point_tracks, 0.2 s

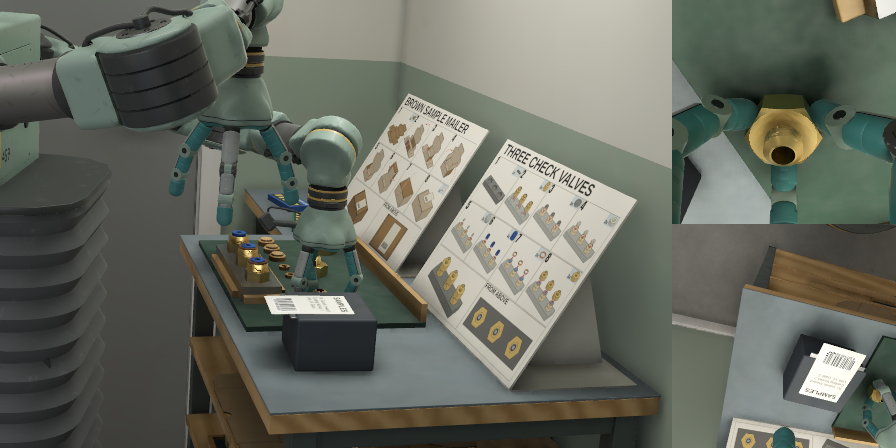R -126 -32 1351, -8 97 25, 0 -25 97, 142, tips 0 -82 147, 71 41 147, -71 41 147. L -24 117 1707, -7 97 25, -38 -26 89, 36, tips 0 26 146, 23 -13 146, -22 -13 146. Base. Camera 572, 7 -97 -25
0: (235.7, 97.8, 1.321)
1: (223.8, 212.9, 1.272)
2: (235.9, 182.1, 1.429)
3: (0.000, -0.082, 0.147)
4: (0.071, 0.041, 0.147)
5: (-0.071, 0.041, 0.147)
10: (324.5, 223.6, 1.677)
11: (312.4, 293.9, 1.732)
12: (325.7, 305.5, 1.682)
13: (0.000, 0.026, 0.146)
14: (0.023, -0.013, 0.146)
15: (-0.022, -0.013, 0.146)
base: (0.000, 0.000, 0.000)

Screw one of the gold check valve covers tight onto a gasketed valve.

0: (235.5, 97.8, 1.320)
1: (223.8, 212.9, 1.272)
2: (235.9, 182.2, 1.429)
10: (318.9, 201.3, 1.677)
11: (308.2, 273.7, 1.725)
12: (318.7, 281.7, 1.690)
13: (0.000, 0.013, 0.141)
14: (0.007, -0.004, 0.139)
15: (-0.006, -0.004, 0.139)
